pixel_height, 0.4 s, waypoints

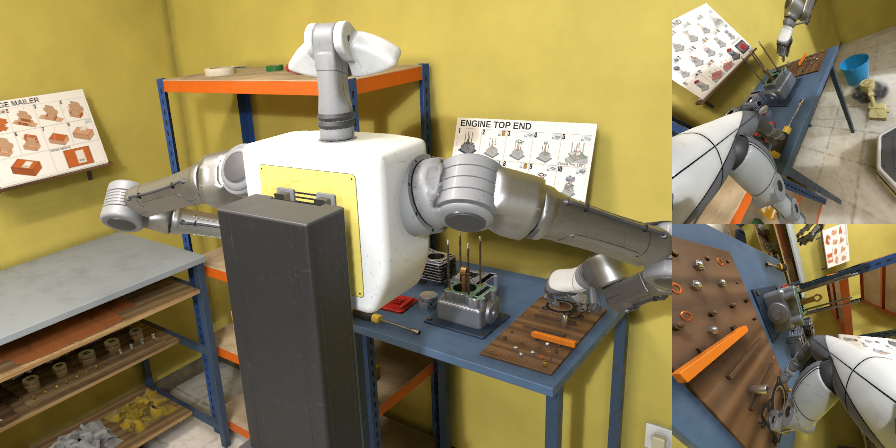R 526 746 1475, 31 80 51, -80 -7 59, 28, tips 13 16 134, 17 74 136, 7 47 80, -11 44 71. L -115 699 1563, 0 100 0, -99 0 -17, 104, tips 9 10 133, 25 -112 135, 6 -113 135, -11 -113 131. Base. Camera 817, -2 31 95, 100 8 0

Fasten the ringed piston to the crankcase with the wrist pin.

R565303076479503515491t501504500i500496499m500500500r500500500 L313292119500500500500t500500500i500500500m500500500 B500500500
